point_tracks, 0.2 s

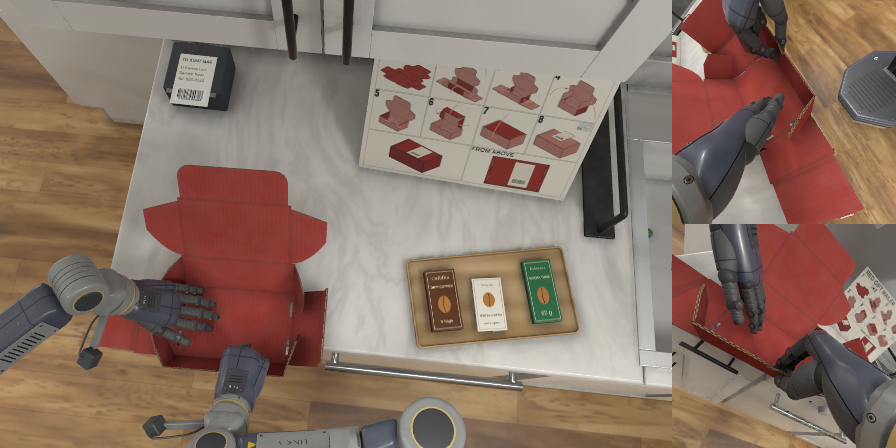R -166 251 998, 1 18 98, 13 -98 18, 0, tips 14 36 124, 24 49 125, 7 49 125, -10 43 56, -22 42 51. L -331 175 1032, -32 28 91, -95 -13 -29, 29, tips 55 -104 74, 27 -144 97, 4 -153 102, -18 -145 97, -39 -121 88. Base. Camera 1990, 1 -30 -95
0: (227.6, 370.1, 0.880)
1: (240.3, 370.7, 0.997)
2: (242.0, 359.1, 1.000)
3: (0.014, 0.036, 0.124)
4: (0.024, 0.049, 0.125)
5: (0.007, 0.049, 0.125)
6: (-0.010, 0.043, 0.056)
7: (-0.022, 0.042, 0.051)
10: (156.1, 309.1, 0.923)
11: (139.9, 317.2, 1.025)
12: (167.9, 319.4, 1.039)
13: (0.055, -0.104, 0.074)
14: (0.027, -0.144, 0.097)
15: (0.004, -0.153, 0.102)
16: (-0.018, -0.145, 0.097)
17: (-0.039, -0.121, 0.088)
base: (0.000, 0.000, 0.000)

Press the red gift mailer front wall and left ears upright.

0: (227.8, 369.8, 0.881)
1: (240.3, 370.6, 0.997)
2: (242.1, 359.1, 1.001)
3: (0.017, 0.061, 0.114)
4: (0.022, 0.042, 0.122)
5: (0.004, 0.035, 0.116)
10: (160.6, 311.1, 0.947)
11: (144.4, 318.7, 1.048)
12: (171.9, 320.9, 1.063)
14: (0.027, -0.144, 0.096)
15: (0.005, -0.153, 0.102)
16: (-0.018, -0.145, 0.098)
17: (-0.039, -0.121, 0.087)
